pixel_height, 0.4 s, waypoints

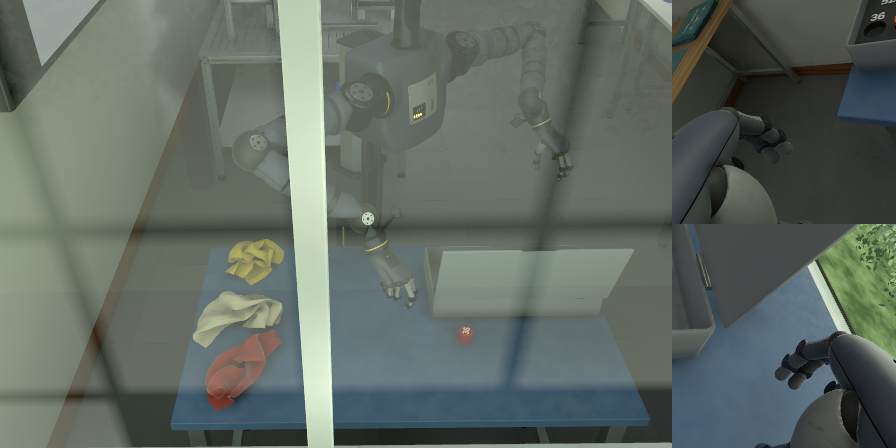R 134 1169 1245, 0 100 0, 70 0 -71, 58, tips 15 10 125, 24 83 126, 6 83 125, -10 41 66, -22 39 60. L 622 1109 1715, 0 100 0, -72 0 69, 60, tips 15 -9 124, 24 -84 125, 7 -85 125, -10 -40 66, -21 -39 60. Base. Camera 1272, -1 60 80, 100 2 0

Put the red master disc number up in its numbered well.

R401321089500465498501t500500500i500500500m500500500r500500500l500500500 L548170163500500500499t500500500i500500500m500500500r500500500l500500500 B500500500
